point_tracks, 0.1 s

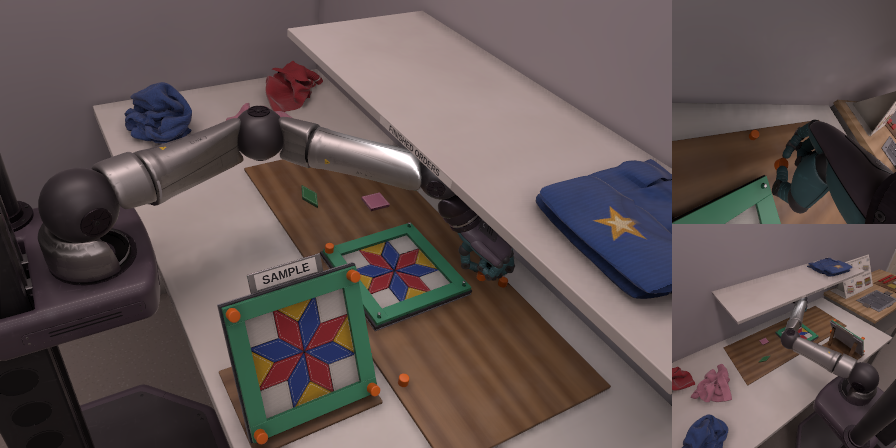R 281 98 1139, -6 77 64, 94 25 -22, 5, tips 17 32 107, 18 60 109, 7 44 64, -10 41 57, -21 40 52. Base. Camera 851, 7 -77 -64
0: (496.1, 226.3, 1.062)
1: (475.2, 272.4, 1.142)
2: (488.2, 275.9, 1.136)
3: (0.017, 0.032, 0.107)
4: (0.018, 0.060, 0.109)
5: (0.007, 0.044, 0.064)
6: (-0.010, 0.041, 0.057)
7: (-0.021, 0.040, 0.052)
base: (0.000, 0.000, 0.000)

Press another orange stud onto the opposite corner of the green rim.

0: (481.2, 222.3, 1.068)
1: (462.4, 268.8, 1.147)
2: (472.7, 271.7, 1.143)
3: (0.019, 0.045, 0.100)
4: (0.020, 0.047, 0.102)
5: (0.007, 0.045, 0.062)
7: (-0.021, 0.041, 0.052)
